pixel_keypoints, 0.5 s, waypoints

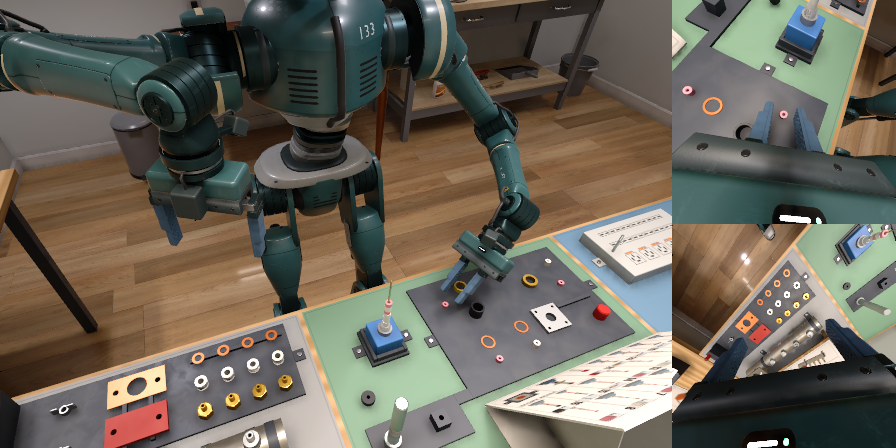R -164 23 562, -1 74 67, 98 13 -12, 110. L 246 142 860, -57 80 17, -58 -54 61, 30. Base. Camera 1539, 0 -74 -68

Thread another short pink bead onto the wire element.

R361414500 L644547519602604515616622523 B500500500
